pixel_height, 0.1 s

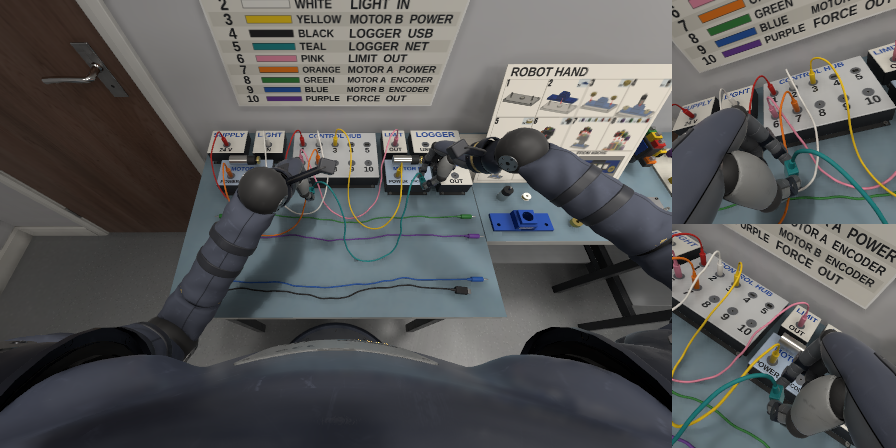R 211 531 390, -30 95 -10, -19 4 98, 5, tips 15 32 124, 16 60 126, 7 45 63, -11 43 56, -22 42 51. L -62 530 356, 30 95 8, 22 1 -97, 5, tips 15 -33 125, 16 -60 126, 7 -45 64, -10 -42 57, -22 -41 52. Base. Head 0 63. Camera 666, 0 89 45, 100 0 0

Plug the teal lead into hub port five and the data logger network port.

R417169145499497517495t501506498i501494498m500499501r500500500l501500501 L320183145503499484495t502491498i501508498m500500500r500500500l500500500 B500500500
